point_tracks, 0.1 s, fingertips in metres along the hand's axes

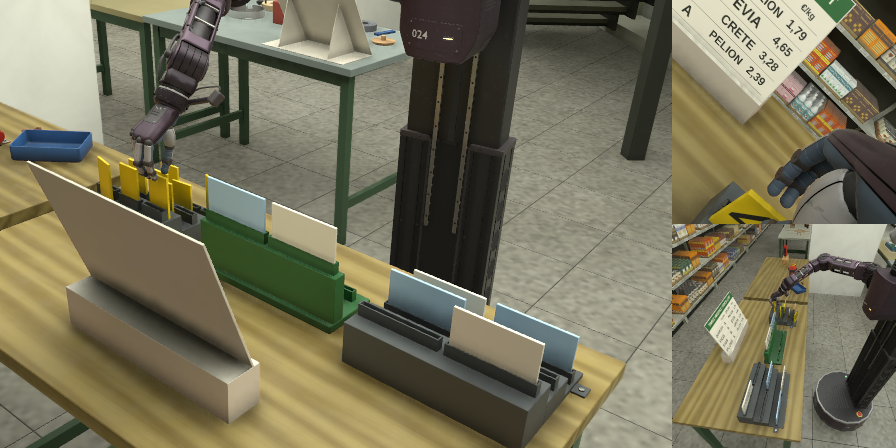R -322 -96 1394, -4 89 46, -59 35 -73, 17, tips 12 24 105, 20 54 106, 5 54 106, -9 34 55, -18 33 50. Base. Camera 731, 4 -89 -46
0: (152.7, 106.6, 1.339)
1: (164.7, 167.0, 1.407)
2: (149.1, 173.1, 1.380)
3 thumb: (0.012, 0.024, 0.105)
4 index: (0.020, 0.054, 0.106)
5 middle: (0.005, 0.054, 0.106)
6 ring: (-0.009, 0.034, 0.055)
7 little: (-0.018, 0.033, 0.050)
base: (0.000, 0.000, 0.000)

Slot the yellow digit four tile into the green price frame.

0: (153.2, 118.6, 1.349)
1: (165.3, 177.9, 1.418)
2: (149.6, 184.3, 1.390)
3 thumb: (0.012, 0.023, 0.105)
6 ring: (-0.009, 0.034, 0.056)
